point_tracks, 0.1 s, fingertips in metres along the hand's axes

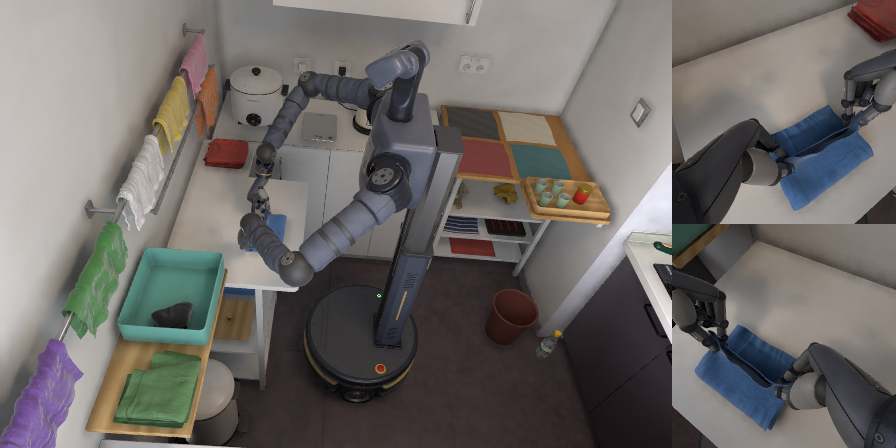R -261 -46 1823, 44 84 32, -90 40 19, 0, tips 15 40 125, 16 53 126, 6 45 63, -10 43 56, -22 42 51. L -268 54 1728, 45 28 85, 89 -12 -43, 0, tips 15 -39 125, 17 -52 126, 6 -45 63, -10 -43 56, -22 -41 51. Base. Camera 1370, 9 -68 -73
0: (249.7, 183.3, 1.784)
1: (267.8, 209.8, 1.821)
2: (263.2, 212.0, 1.824)
3 thumb: (0.015, 0.040, 0.125)
4 index: (0.016, 0.053, 0.126)
5 middle: (0.006, 0.045, 0.063)
6 ring: (-0.010, 0.043, 0.056)
7 little: (-0.022, 0.042, 0.051)
10: (239.0, 229.1, 1.627)
11: (262.2, 238.0, 1.724)
12: (257.5, 238.6, 1.733)
13 thumb: (0.015, -0.039, 0.125)
14 index: (0.017, -0.052, 0.126)
15 middle: (0.006, -0.045, 0.063)
16 ring: (-0.010, -0.043, 0.056)
17 little: (-0.022, -0.041, 0.051)
base: (0.000, 0.000, 0.000)

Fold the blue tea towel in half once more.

0: (247.8, 184.3, 1.787)
1: (266.5, 210.5, 1.823)
2: (261.9, 212.7, 1.827)
3 thumb: (0.018, 0.064, 0.115)
4 index: (0.021, 0.029, 0.115)
5 middle: (0.006, 0.044, 0.063)
6 ring: (-0.011, 0.043, 0.055)
7 little: (-0.021, 0.041, 0.051)
10: (236.4, 230.2, 1.630)
11: (260.5, 238.7, 1.726)
12: (256.0, 239.4, 1.735)
13 thumb: (0.018, -0.065, 0.115)
14 index: (0.021, -0.029, 0.115)
17 little: (-0.021, -0.041, 0.052)
